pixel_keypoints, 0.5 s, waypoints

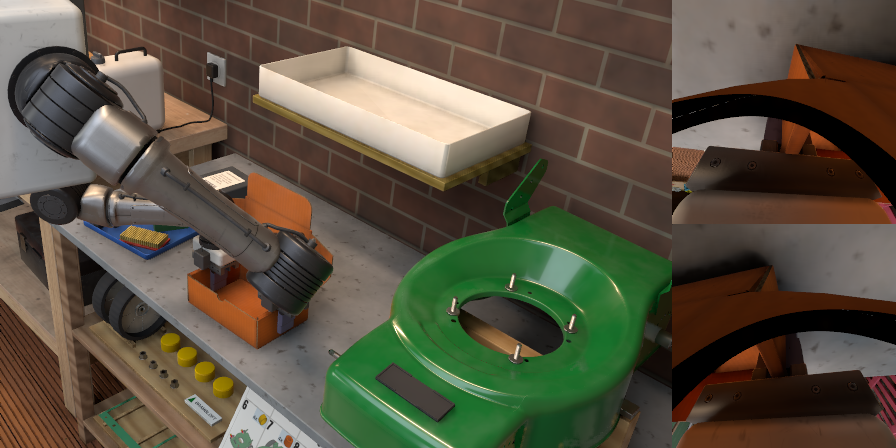R -110 202 1514, -7 87 49, 74 38 -55, 8. L -266 127 1634, -8 86 50, 74 38 -55, 9. Base. Camera 960, 8 -87 -49

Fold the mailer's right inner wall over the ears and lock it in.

R447586506439652507451663505 L378519501382591502375585500 B500500500
